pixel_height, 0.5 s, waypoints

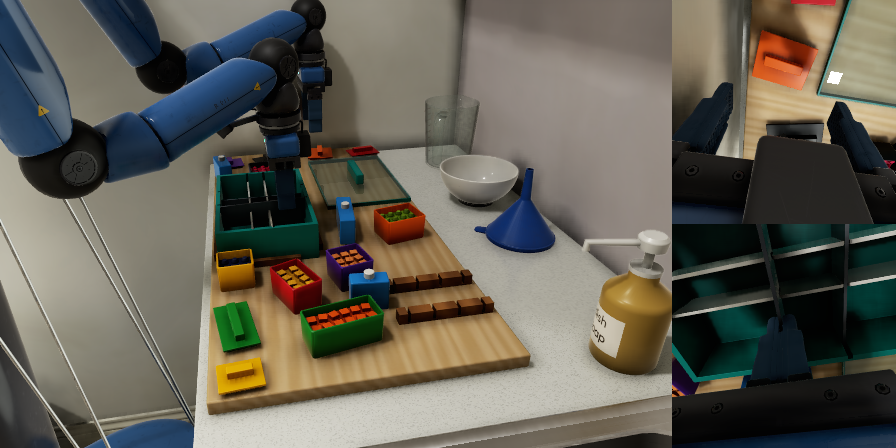R -90 368 818, 2 100 1, -18 0 98, 2. L -61 338 1193, 0 100 0, 18 0 -98, 94. Base. Camera 445, -1 45 89, 100 2 0

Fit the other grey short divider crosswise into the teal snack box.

R287208060499500503498 L311119107 B500500500
